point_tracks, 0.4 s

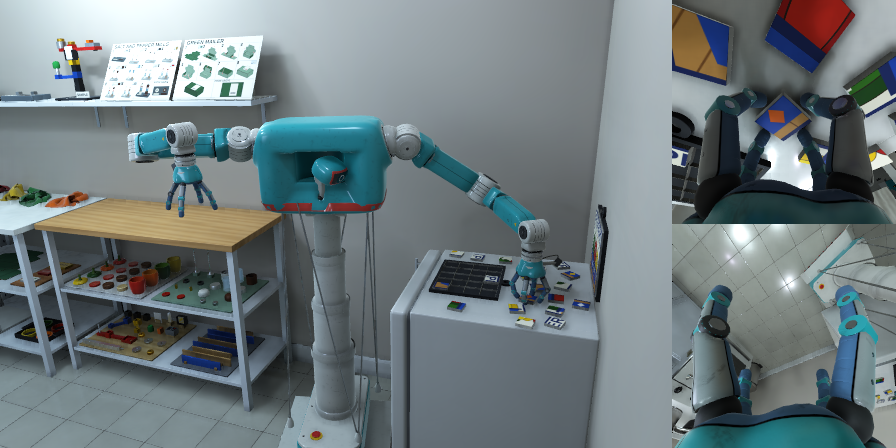R -432 -53 1569, 4 95 31, 99 0 -15, 126, tips 0 -73 123, 72 0 123, 0 72 123, -72 0 123. L 593 225 1616, 4 95 30, 81 15 -57, 52, tips 0 32 123, 33 0 123, 0 -33 123, -32 0 123. Base. Camera 756, -4 -95 -31
0: (185.2, 165.9, 1.532)
1: (167.5, 205.4, 1.580)
2: (213.9, 205.4, 1.559)
3: (0.000, -0.073, 0.123)
4: (0.072, 0.000, 0.123)
5: (0.000, 0.072, 0.123)
6: (-0.072, 0.000, 0.123)
10: (530.5, 259.8, 1.580)
11: (539.7, 298.7, 1.596)
12: (515.9, 293.5, 1.637)
13: (0.000, 0.032, 0.123)
14: (0.033, 0.000, 0.123)
15: (0.000, -0.033, 0.123)
16: (-0.032, 0.000, 0.123)
base: (0.000, 0.000, 0.000)

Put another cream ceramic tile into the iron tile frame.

0: (185.3, 165.9, 1.531)
1: (167.5, 205.5, 1.580)
2: (213.9, 205.4, 1.558)
10: (530.3, 260.0, 1.581)
11: (535.4, 298.1, 1.604)
12: (519.7, 294.6, 1.631)
13: (0.000, 0.024, 0.123)
14: (0.025, 0.000, 0.123)
15: (0.000, -0.025, 0.123)
16: (-0.025, 0.000, 0.123)
